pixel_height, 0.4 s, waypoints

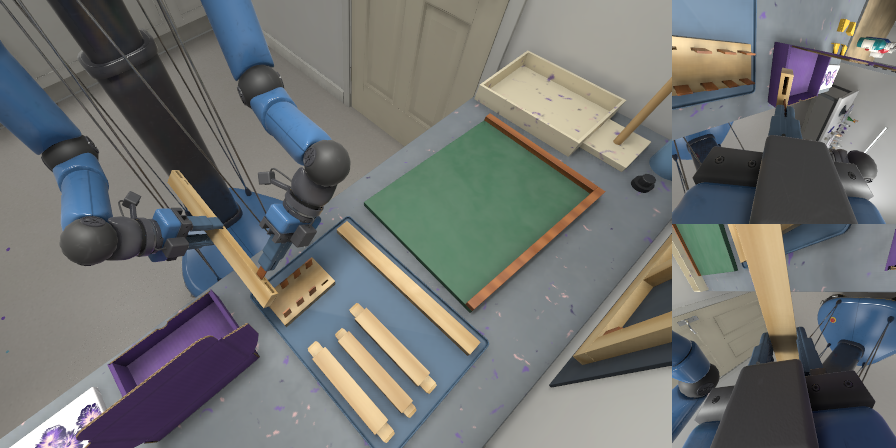R -291 628 353, 54 71 46, -54 70 -46, 36. L -152 593 266, -54 71 -46, -54 -71 -45, 2. Base. Camera 776, -4 86 50, 100 4 0

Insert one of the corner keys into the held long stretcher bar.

R210230148497497497464 L266263179500500500498 B500500500
